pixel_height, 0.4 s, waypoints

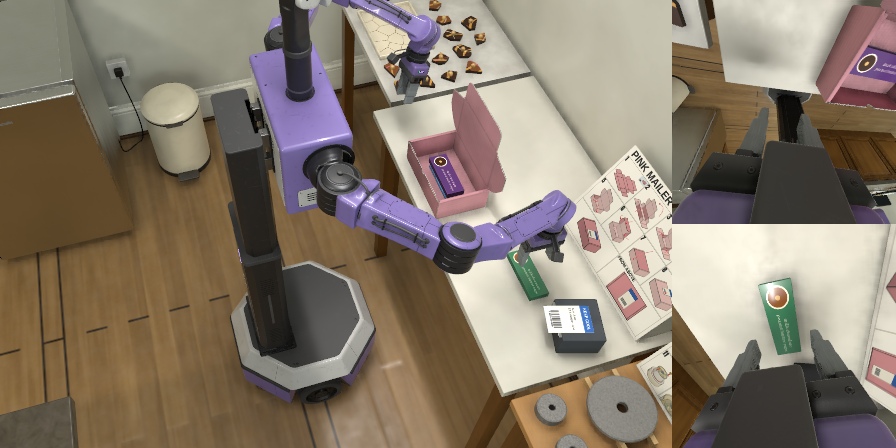R 520 1527 977, 0 100 0, 96 0 27, 72. L 201 1462 1518, -20 95 -23, 33 -16 -93, 43. Base. Camera 1626, 0 82 58, 100 1 0

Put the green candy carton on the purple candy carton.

R528272017500500500500 L404094164 B500500500
